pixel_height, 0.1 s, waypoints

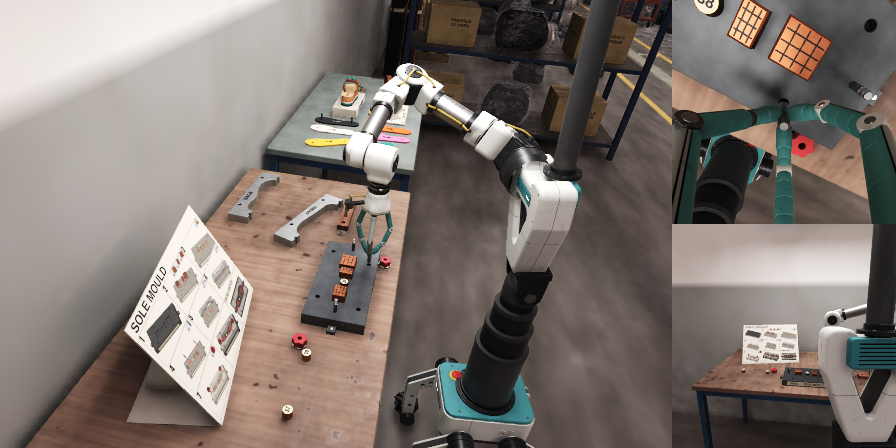R 154 816 1117, 0 100 0, 20 0 98, 6, tips 0 -10 199, 8 4 199, -9 5 199. Base. Camera 900, 4 55 84, 100 -7 0

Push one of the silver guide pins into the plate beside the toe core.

R369254070501499500494t500509497i487493495m512493495 B500500500
